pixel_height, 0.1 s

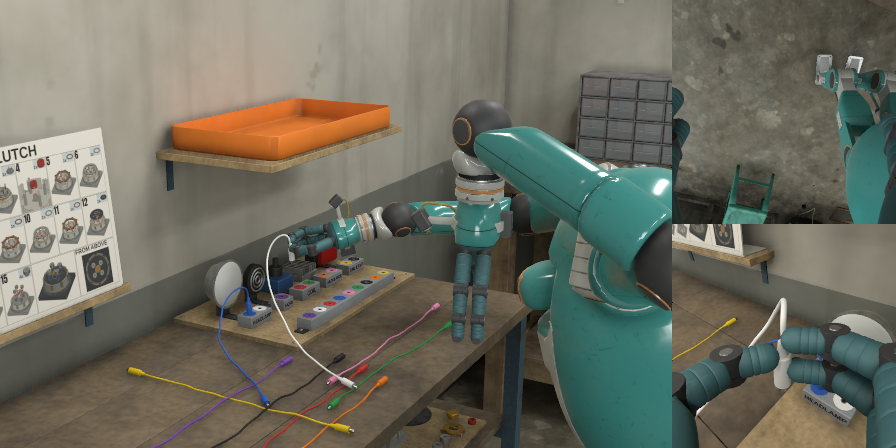R -97 558 1859, -96 21 -16, -16 0 99, 2, tips 0 -12 130, 12 6 130, -12 9 132. L 177 426 1145, 0 100 0, 25 0 97, 126, tips 0 75 145, 12 -74 147, -12 -74 147. Base. Camera 752, 0 26 96, 100 0 0

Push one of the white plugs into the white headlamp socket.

R278260154500509503498t500522483i500484489m500480486 L473309325500500500500 B500500500
